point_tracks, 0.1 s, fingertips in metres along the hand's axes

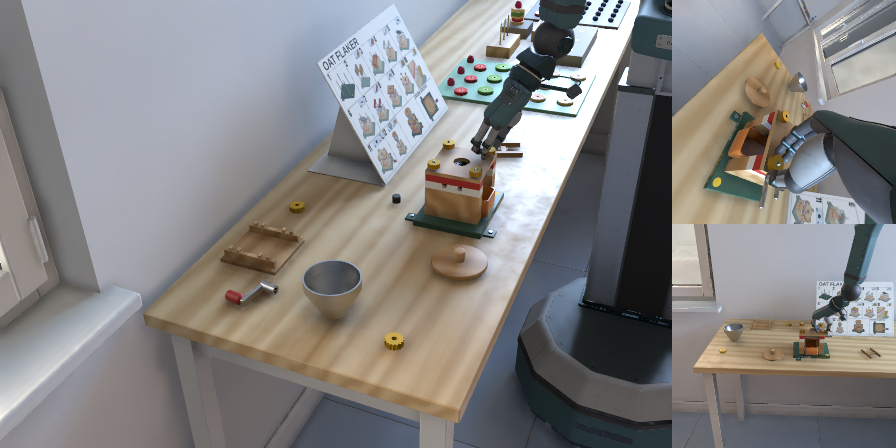R 303 -149 1519, -18 69 71, -71 41 -58, 25, tips 14 24 125, 20 66 126, 4 62 125. Base. Camera 849, -5 -84 -54
0: (508.7, 99.0, 1.434)
1: (494.9, 143.6, 1.531)
2: (481.5, 151.6, 1.506)
3 thumb: (0.014, 0.024, 0.125)
4 index: (0.020, 0.066, 0.126)
5 middle: (0.004, 0.062, 0.125)
base: (0.000, 0.000, 0.000)

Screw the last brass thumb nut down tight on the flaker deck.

0: (509.3, 102.5, 1.438)
1: (493.6, 147.6, 1.532)
2: (485.3, 152.9, 1.516)
3 thumb: (0.015, 0.025, 0.125)
4 index: (0.021, 0.059, 0.126)
5 middle: (0.004, 0.057, 0.125)
